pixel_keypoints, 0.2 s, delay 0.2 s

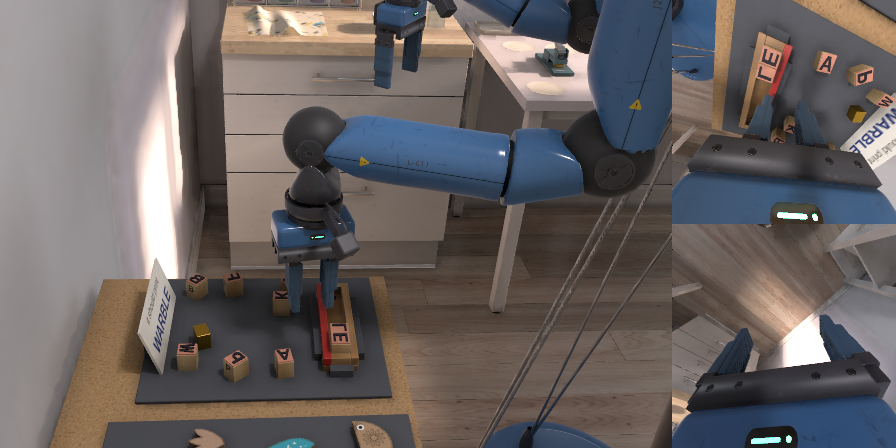R 107 -267 1313, -4 85 52, -52 43 -74, 94. L -33 94 966, -4 85 52, -97 10 -24, 33. Base. Camera 651, 4 -85 -52

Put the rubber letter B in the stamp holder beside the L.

R565170500 L416461534400587525434568539 B500500500
